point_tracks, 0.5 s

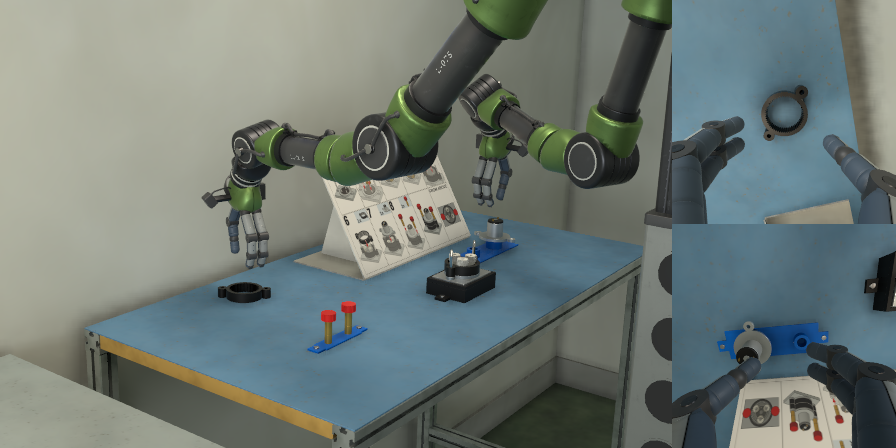R 343 -61 2112, -1 96 27, -62 20 -76, 46, tips 0 -32 145, 12 31 146, -12 31 146. L -174 55 1855, -1 96 27, -48 -24 84, 79, tips 0 49 146, 12 -48 147, -12 -47 147. Base. Camera 646, 1 -96 -27
0: (495.1, 140.9, 2.080)
1: (499.3, 192.4, 2.137)
2: (484.5, 197.9, 2.087)
3: (0.000, -0.032, 0.145)
4: (0.012, 0.031, 0.146)
5: (-0.012, 0.031, 0.146)
10: (243.0, 190.7, 1.823)
11: (233.9, 244.8, 1.897)
12: (254.7, 258.5, 1.813)
13: (0.000, 0.049, 0.146)
14: (0.012, -0.048, 0.147)
15: (-0.012, -0.047, 0.147)
base: (0.000, 0.000, 0.000)

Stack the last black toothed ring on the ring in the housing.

0: (500.6, 135.8, 2.138)
1: (507.7, 186.5, 2.190)
2: (487.1, 190.5, 2.152)
10: (243.1, 190.7, 1.823)
11: (234.0, 244.8, 1.897)
12: (254.9, 258.6, 1.813)
15: (-0.012, -0.048, 0.147)
